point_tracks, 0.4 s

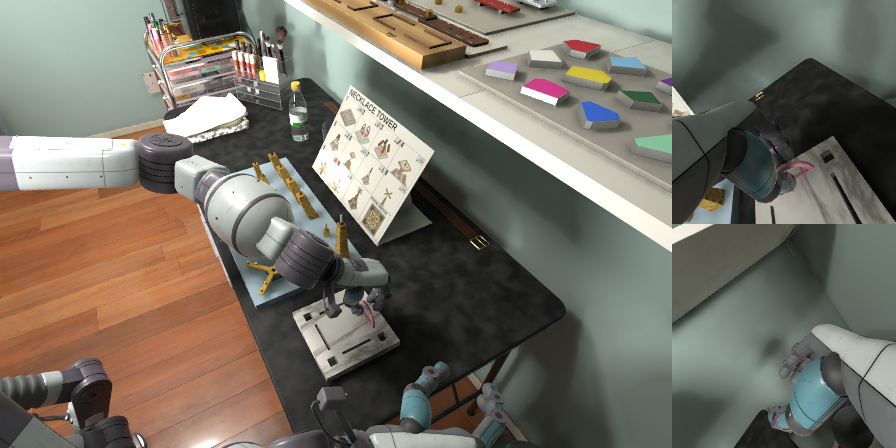R 175 224 545, 51 -35 78, 85 36 -39, 45, tips 21 26 153, 30 91 154, 6 91 154. L 69 180 880, 6 68 73, -87 39 -30, 18, tips 21 -39 153, 34 -77 155, 9 -77 155. Base. Camera 1540, -2 -72 -70
0: (434.5, 455.8, 0.451)
1: (439.7, 373.4, 0.557)
2: (485.3, 397.8, 0.532)
3: (0.021, 0.026, 0.153)
4: (0.030, 0.091, 0.154)
5: (0.006, 0.091, 0.154)
10: (365.7, 272.1, 0.792)
11: (358.5, 307.6, 0.874)
12: (372.9, 300.0, 0.886)
13: (0.021, -0.039, 0.153)
14: (0.034, -0.077, 0.155)
15: (0.009, -0.077, 0.155)
base: (0.000, 0.000, 0.000)

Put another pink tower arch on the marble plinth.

0: (434.5, 455.8, 0.451)
1: (439.7, 373.4, 0.557)
2: (485.2, 397.8, 0.532)
3: (0.022, 0.025, 0.153)
10: (361.5, 258.2, 0.775)
11: (353.7, 296.3, 0.856)
12: (370.0, 287.9, 0.869)
13: (0.021, -0.036, 0.153)
14: (0.034, -0.080, 0.155)
15: (0.009, -0.079, 0.155)
